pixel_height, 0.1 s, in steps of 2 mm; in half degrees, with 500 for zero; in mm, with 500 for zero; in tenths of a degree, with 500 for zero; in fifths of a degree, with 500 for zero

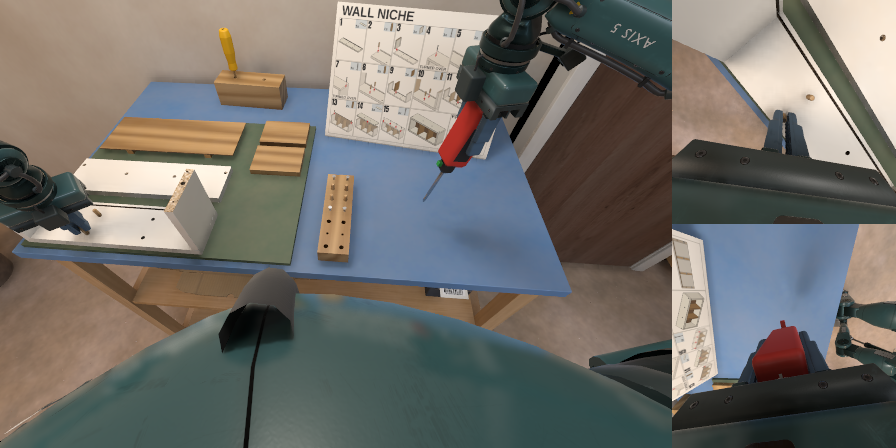R 216 319 407, -1 100 0, 18 0 -98, 42. L -498 477 342, -17 97 18, 81 3 58, 6. Base. Head -11 54. Camera 1330, 0 81 59, 100 0 0

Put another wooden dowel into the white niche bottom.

R467136506500500500490 L082229421500500500494 B500500500
